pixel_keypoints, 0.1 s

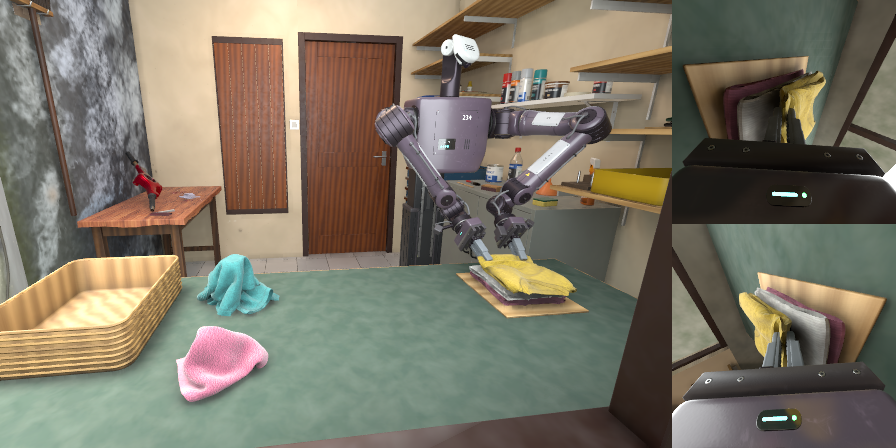R 453 106 1031, 31 76 -57, -8 62 78, 7. L 566 104 1046, 2 78 -63, 9 -63 -77, 7. Base. Camera 453, 0 -96 -27

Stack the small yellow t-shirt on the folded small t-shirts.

R625508513647549516644554509 L666505514681548518678553511 B500500500
